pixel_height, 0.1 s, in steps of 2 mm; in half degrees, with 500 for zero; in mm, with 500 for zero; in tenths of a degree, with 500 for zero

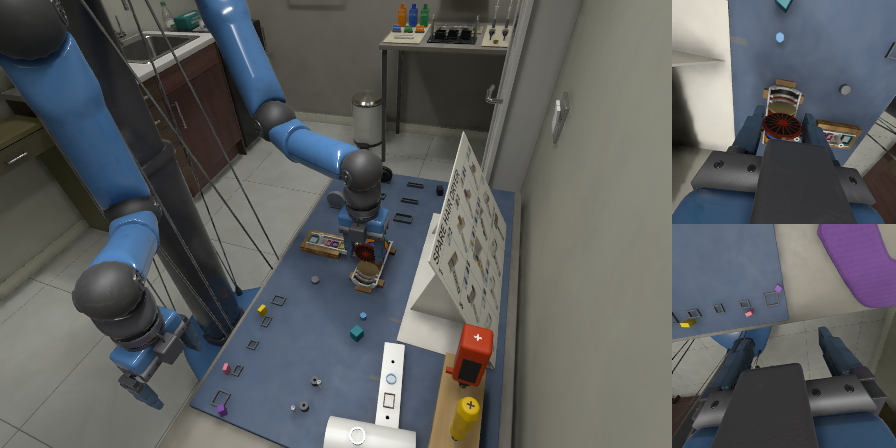R -319 584 292, 0 100 0, -35 0 -94, 94. L 17 608 561, 0 100 0, -93 0 36, 55. Base. Camera 1566, -5 68 74, 100 8 0

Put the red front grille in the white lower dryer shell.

R173370491 L364261465499500500495 B500500500
